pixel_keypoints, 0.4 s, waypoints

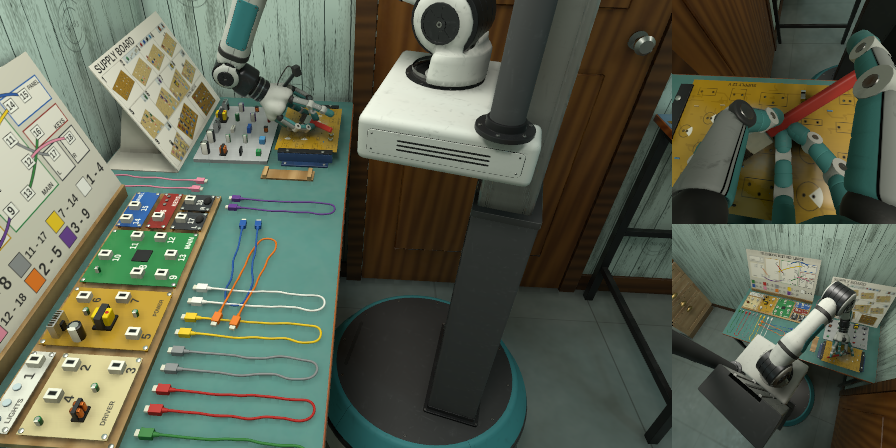R -65 -272 1335, 79 42 45, -47 88 0, 9, tips 0 -14 145, 89 -29 145, 7 9 145, -7 9 145, -89 -29 145. Base. Camera 1461, 1 -78 -62

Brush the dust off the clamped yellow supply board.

R437315495478340495471359495t502532473i500500500m495470477r497485494l499499500
